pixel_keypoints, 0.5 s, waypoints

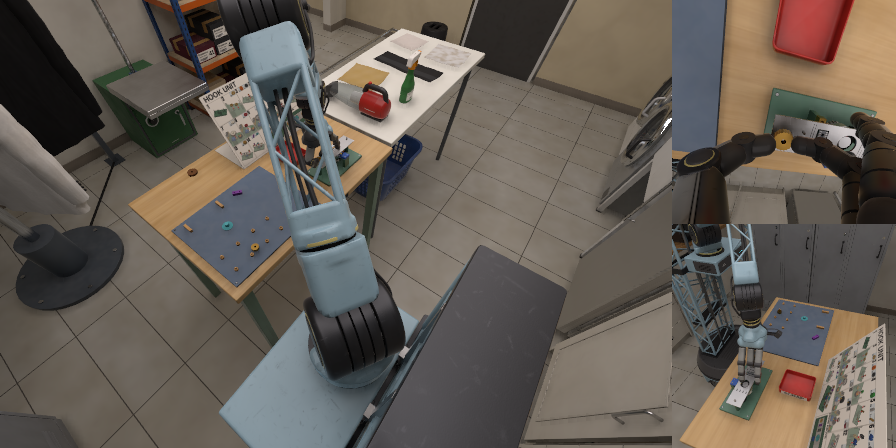R -65 -249 1149, 4 52 85, 46 -77 45, 17, tips 0 -22 158, 30 95 176, 0 19 160, -30 94 176. Base. Camera 863, 0 -59 -81

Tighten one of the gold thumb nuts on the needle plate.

R477364505480402507486401493t500505498i500500500m500492496r500500500 B500500500
